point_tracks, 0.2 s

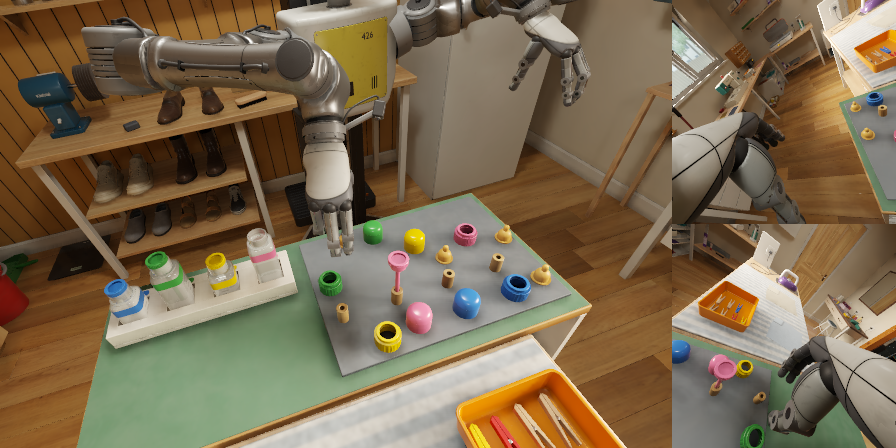R 10 15 562, 9 74 67, -3 67 -74, 50, tips 13 18 134, 25 84 136, 7 84 136, -11 43 71. L 441 -285 735, 10 74 66, -66 -45 60, 104, tips 9 10 133, 25 -112 135, 7 -113 135, -11 -113 131. Base. Camera 1413, -9 -74 -66
0: (334.5, 170.8, 0.482)
1: (341.6, 218.1, 0.588)
2: (340.9, 247.2, 0.536)
3: (0.013, 0.018, 0.134)
4: (0.025, 0.084, 0.136)
5: (0.007, 0.084, 0.136)
6: (-0.011, 0.043, 0.071)
10: (557.9, 28.6, 0.655)
11: (511.2, 85.0, 0.772)
12: (569.9, 97.4, 0.698)
13: (0.009, 0.010, 0.133)
14: (0.025, -0.112, 0.135)
15: (0.007, -0.113, 0.135)
16: (-0.011, -0.113, 0.131)
base: (0.000, 0.000, 0.000)

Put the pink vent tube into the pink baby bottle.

0: (372.7, 172.4, 0.477)
1: (371.7, 219.9, 0.583)
2: (376.7, 249.1, 0.532)
3: (0.013, 0.017, 0.134)
5: (0.007, 0.083, 0.136)
10: (557.9, 28.6, 0.656)
11: (511.2, 85.0, 0.772)
12: (569.9, 97.4, 0.698)
